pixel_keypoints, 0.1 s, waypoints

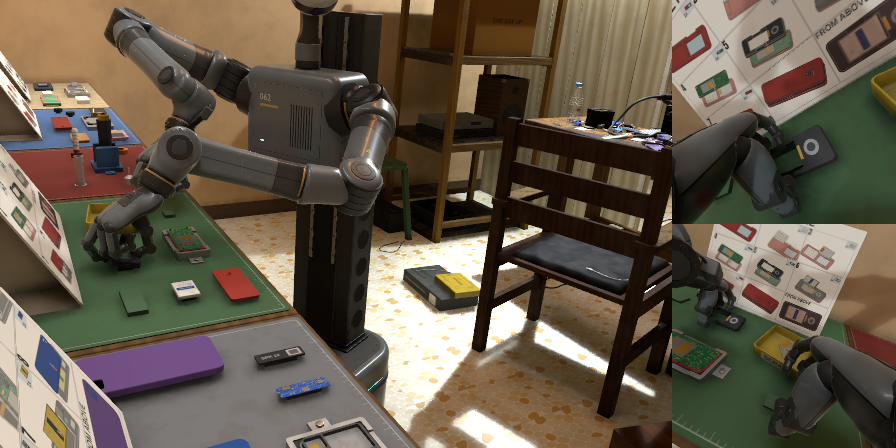R -364 -61 1284, 15 99 7, -89 16 -43, 23, tips 17 20 107, 26 73 109, 6 44 75, -13 40 66. L -372 65 1061, -6 94 33, 78 -16 60, 25, tips 17 -17 108, 26 -73 109, 6 -44 70, -13 -41 62. Base. Camera 450, 6 -94 -34

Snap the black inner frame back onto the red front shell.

R318371499336454499318458501t500499500i500499500m500500500r500500500 L283457500295552496278557504t500494498i500504499m500500497r500500497 B500500500
